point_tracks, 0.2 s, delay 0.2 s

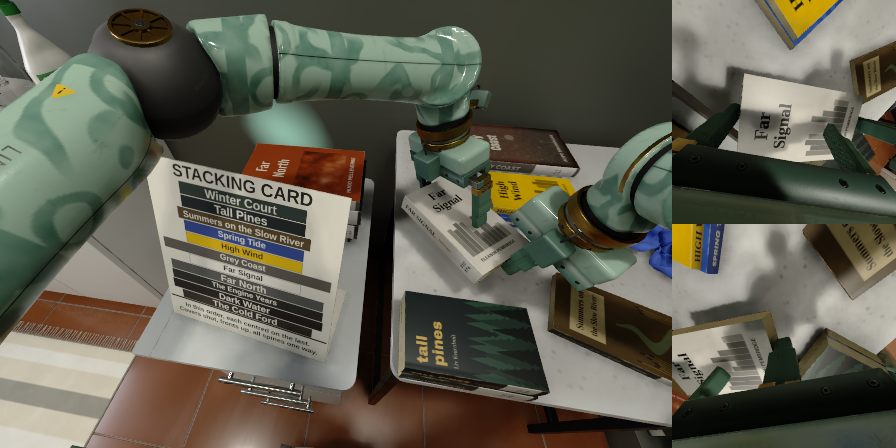R 263 61 409, -10 48 87, 49 79 -38, 0. L 192 -39 463, 33 67 66, 43 52 -74, 110. Base. Head 9 52. Camera 1194, 0 -62 -78
0: (583.8, 225.9, 0.304)
1: (507.4, 258.5, 0.413)
2: (517.3, 269.8, 0.405)
10: (443.9, 137.4, 0.383)
11: (480.8, 219.6, 0.414)
12: (423.2, 184.0, 0.511)
base: (0.000, 0.000, 0.000)
head: (0.150, 0.900)

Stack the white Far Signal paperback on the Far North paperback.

0: (534.7, 150.3, 0.300)
1: (466.6, 204.0, 0.407)
2: (477.6, 213.1, 0.401)
10: (390.0, 92.2, 0.357)
11: (444.3, 174.5, 0.394)
12: (379.6, 154.6, 0.484)
